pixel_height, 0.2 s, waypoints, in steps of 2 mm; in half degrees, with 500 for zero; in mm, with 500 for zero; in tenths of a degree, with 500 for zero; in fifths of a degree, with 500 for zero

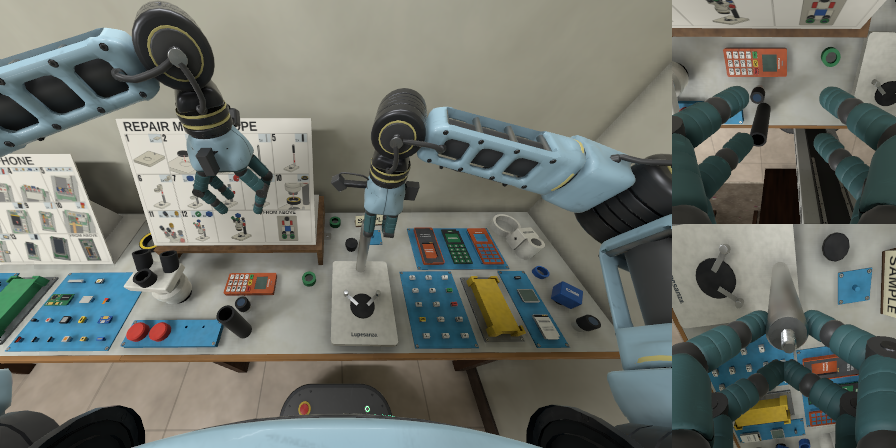R 84 361 294, 1 100 4, 13 -4 99, 17, tips 19 -15 130, 19 18 131, -19 4 126, -19 -5 126. L -168 282 292, 0 100 0, 100 0 0, 45, tips 19 31 131, 19 -30 131, -19 -30 131, -19 30 131. Base. Head 0 50. Camera 1369, 0 77 64, 100 0 0

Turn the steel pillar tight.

R375227505500533500486t499532480i500452462m500467472r500533471 L241199544500500500500t500500500i500500500m500500500r500500500 E499500
